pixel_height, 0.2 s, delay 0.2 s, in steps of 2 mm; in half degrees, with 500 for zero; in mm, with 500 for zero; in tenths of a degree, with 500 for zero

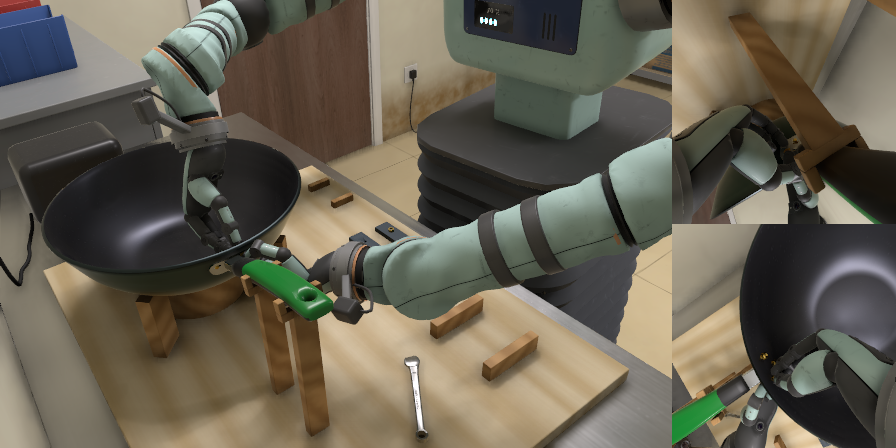R -143 381 543, 57 46 -68, -48 86 18, 0, tips 9 38 102, 18 44 104, 3 48 104. L -134 393 531, -86 -44 26, 36 -88 -30, 3, tips 15 -28 91, 15 -50 92, 6 -37 62. Base. Camera 1397, -4 56 83, 100 7 0

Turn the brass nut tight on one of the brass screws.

R233244508500500500500t502499500i500500500m500500500 L240258502500500500498t500500499i501506499m500500500 B500500500
